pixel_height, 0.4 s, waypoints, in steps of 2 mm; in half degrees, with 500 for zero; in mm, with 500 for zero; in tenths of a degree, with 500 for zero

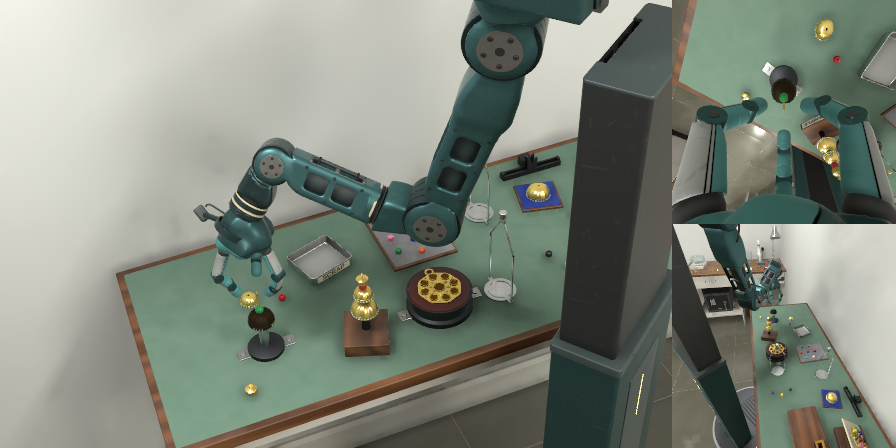R -236 1193 1254, 0 100 1, 89 0 45, 46, tips 0 -31 152, 27 16 152, -27 16 152. Base. Camera 2179, -5 65 76, 100 8 0

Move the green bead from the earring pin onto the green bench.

R257305465499500500501t500500500i500500500m500500500 B500500500
